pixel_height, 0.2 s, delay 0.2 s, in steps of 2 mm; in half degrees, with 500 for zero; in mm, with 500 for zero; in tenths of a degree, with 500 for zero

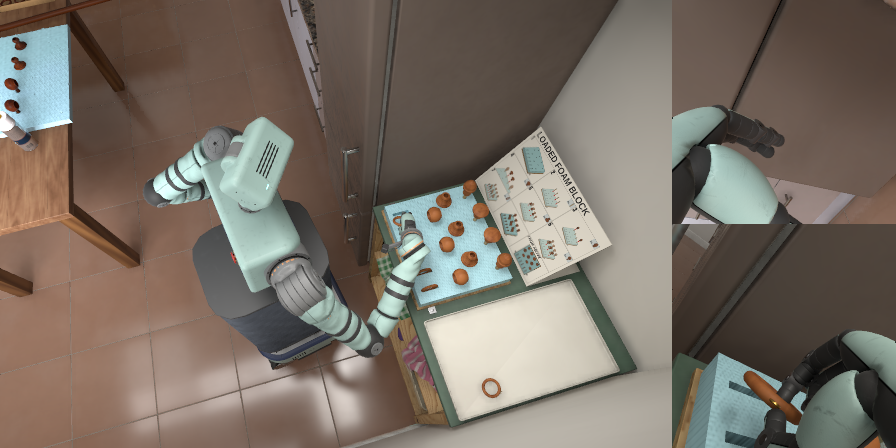R 174 1275 582, -7 95 30, 15 -28 95, 0, tips 15 29 91, 16 46 92, 5 37 56. L -351 1524 873, 3 94 33, -92 16 -36, 81, tips 13 10 103, 18 -89 104, 3 -90 105. Base. Camera 2216, -3 91 42, 100 3 0

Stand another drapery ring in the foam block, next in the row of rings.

R404223470455478509501t500503499i500497499m500500501 L262187346500500500500 B500500500
